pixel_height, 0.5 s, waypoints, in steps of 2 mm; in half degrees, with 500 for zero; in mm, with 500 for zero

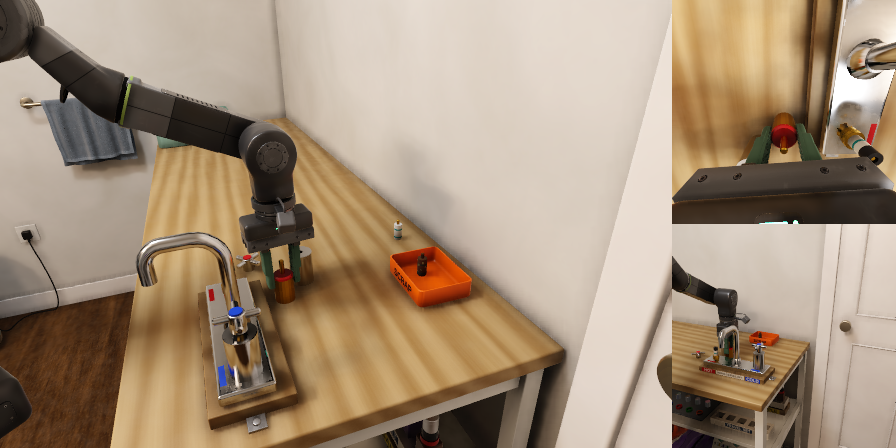R -110 398 618, 0 100 0, -91 0 -41, 34. Camera 1262, -2 44 90, 100 5 0

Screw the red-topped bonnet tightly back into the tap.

R267244465500456500490
